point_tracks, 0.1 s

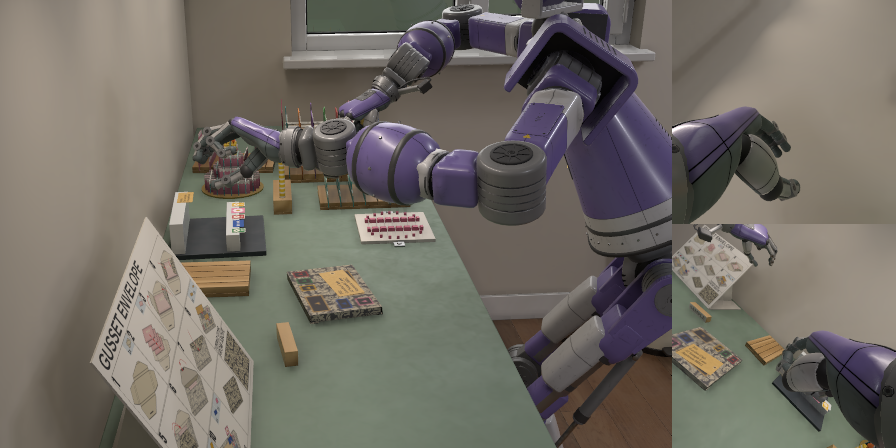R 38 -147 1756, -15 96 23, -88 -2 -48, 0, tips 33 78 94, 29 110 121, 5 40 64, -10 38 59. L -206 -90 1382, -81 57 13, 51 80 -32, 40, tips 15 -19 124, 23 -74 125, 6 -74 125, -10 -40 66. Base. Camera 730, -1 -93 -37
0: (362.2, 94.9, 1.729)
1: (357.2, 152.6, 1.761)
2: (348.8, 152.0, 1.751)
3: (0.033, 0.078, 0.094)
4: (0.029, 0.110, 0.121)
5: (0.005, 0.040, 0.064)
6: (-0.010, 0.038, 0.059)
10: (268.3, 125.7, 1.366)
11: (218.0, 182.7, 1.372)
12: (201.3, 154.2, 1.391)
13: (0.015, -0.019, 0.124)
14: (0.023, -0.074, 0.125)
15: (0.006, -0.074, 0.125)
16: (-0.010, -0.040, 0.066)
base: (0.000, 0.000, 0.000)

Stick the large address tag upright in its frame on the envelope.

0: (360.2, 110.6, 1.696)
1: (353.3, 169.0, 1.727)
2: (344.9, 168.2, 1.718)
3: (0.033, 0.078, 0.095)
4: (0.029, 0.111, 0.121)
10: (268.7, 128.9, 1.408)
11: (223.0, 186.7, 1.415)
12: (208.5, 162.0, 1.444)
13: (0.015, -0.020, 0.124)
15: (0.007, -0.075, 0.126)
16: (-0.010, -0.041, 0.066)
